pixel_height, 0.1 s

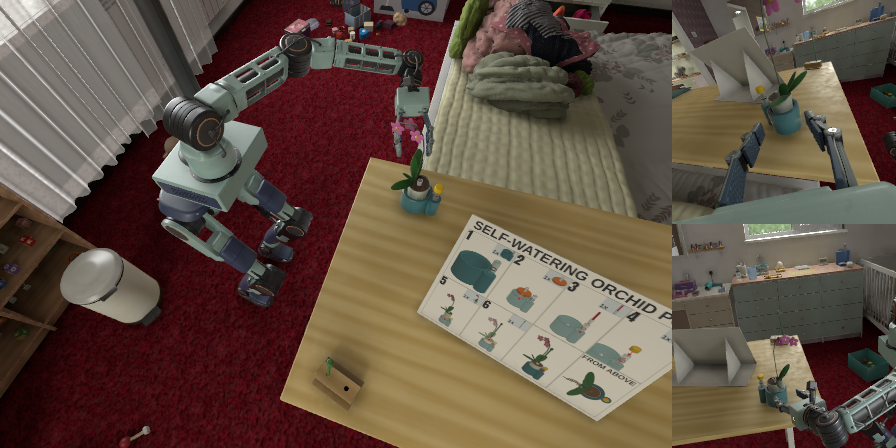R 190 755 673, -2 28 -96, -100 -1 2, 72. Base. Camera 852, -4 87 49, 100 5 0

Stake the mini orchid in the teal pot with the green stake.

R402144104503499500500 B500500500
